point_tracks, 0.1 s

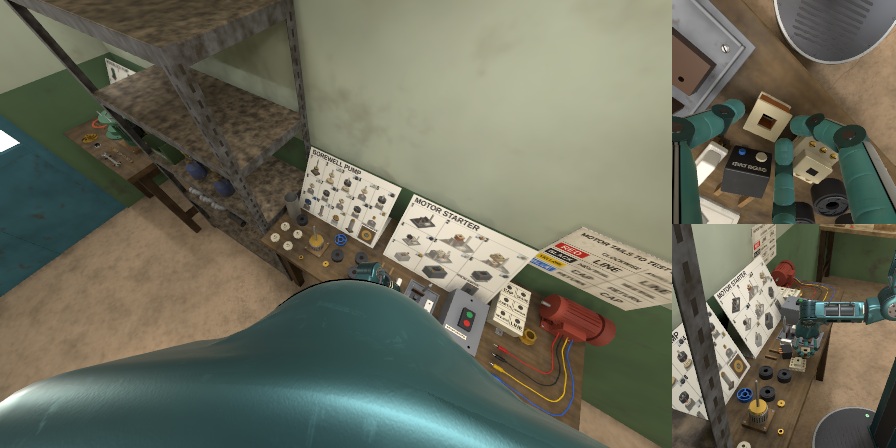R 167 287 852, -1 52 85, -95 -28 16, 38, tips 0 -50 153, 14 8 152, -14 8 152. Base. Camera 912, 0 -52 -85
0: (385.1, 290.1, 0.750)
1: (386.4, 301.1, 0.847)
2: (371.4, 296.0, 0.857)
3: (0.000, -0.050, 0.153)
4: (0.014, 0.008, 0.152)
5: (-0.014, 0.008, 0.152)
base: (0.000, 0.000, 0.000)

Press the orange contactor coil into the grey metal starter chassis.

0: (384.7, 290.5, 0.755)
1: (386.1, 301.4, 0.852)
2: (371.2, 296.3, 0.862)
5: (-0.014, 0.009, 0.153)
